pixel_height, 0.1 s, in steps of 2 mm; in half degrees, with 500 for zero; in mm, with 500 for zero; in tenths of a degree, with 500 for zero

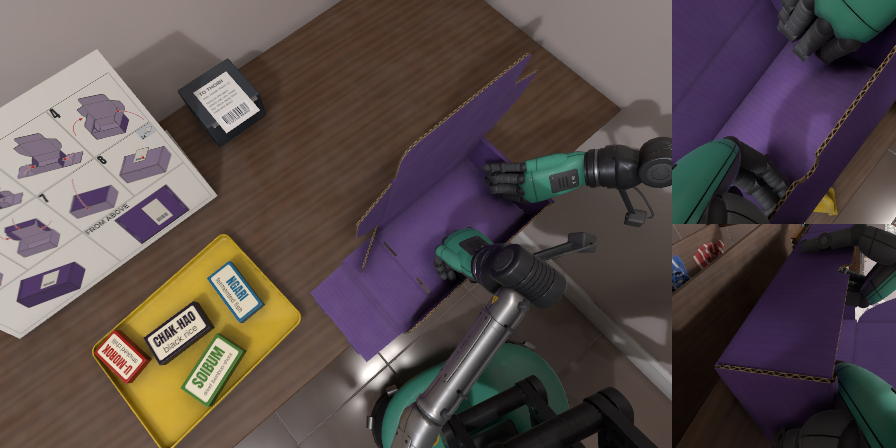R 293 660 305, -33 72 61, -86 4 -52, 6, tips 13 49 124, 21 69 125, 5 71 125, -12 72 122, -27 89 109. L 203 665 127, 11 96 -26, 36 -28 -89, 5, tips 18 -32 123, 21 -60 123, 6 -44 124, -12 -47 122, -28 -49 110. Base. Camera 1449, -3 95 31, 100 3 0

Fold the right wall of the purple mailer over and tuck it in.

R505172394500499501501t500499500i500501500m500501500r500501500l500501499 L465269392500500500501t500501500i500500500m501499500r500499500l500500500 B500500500
